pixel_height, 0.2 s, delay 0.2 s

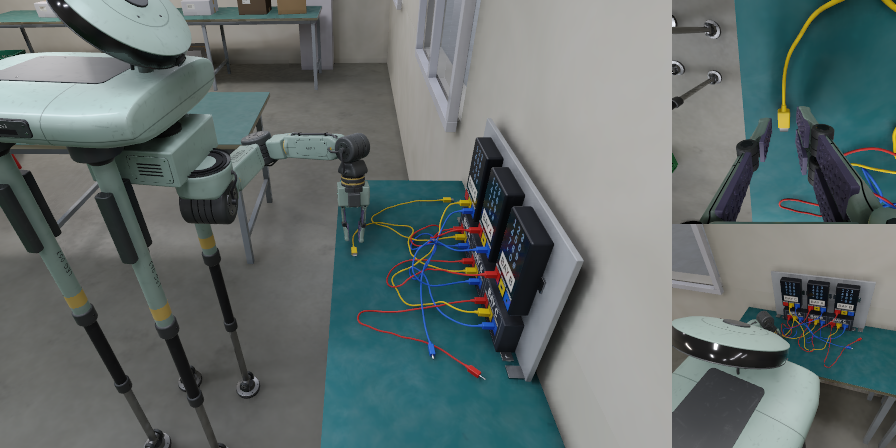R 35 721 931, 1 98 -21, 100 0 4, 26. Base. Camera 777, -1 59 81, 100 2 0

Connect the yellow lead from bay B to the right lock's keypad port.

R353238039 B500500500
